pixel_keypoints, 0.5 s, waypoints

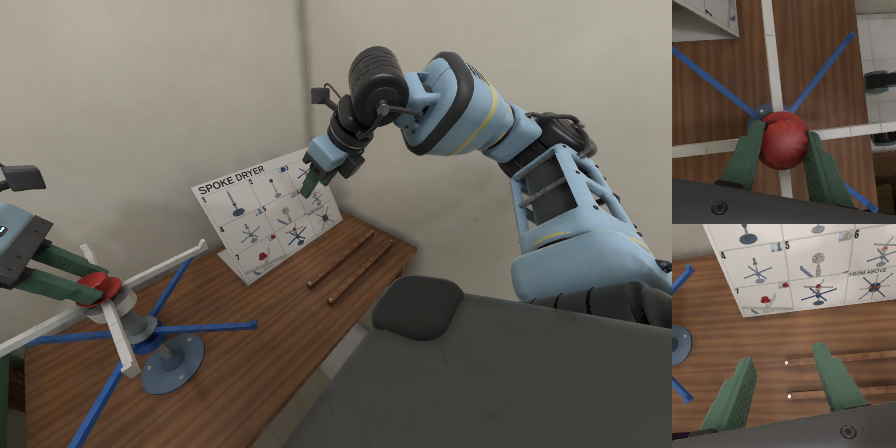R -40 -78 449, -45 47 76, 58 -50 65, 51. L -352 86 321, 35 59 72, 51 53 -68, 34. Base. Head -50 38. Camera 1298, 0 -79 -61

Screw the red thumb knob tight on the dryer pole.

R508373501468451501490431501 L138517507255613485258568520 B500500500
